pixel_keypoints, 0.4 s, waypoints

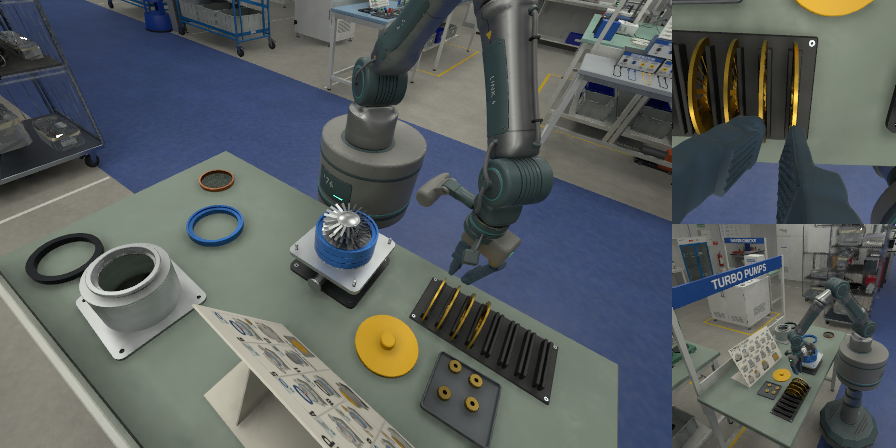R 259 97 659, -4 65 76, -64 -60 48, 16. Base. Camera 647, 10 -72 -69

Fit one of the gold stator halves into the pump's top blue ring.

R659534524640595513627584503 B500500500
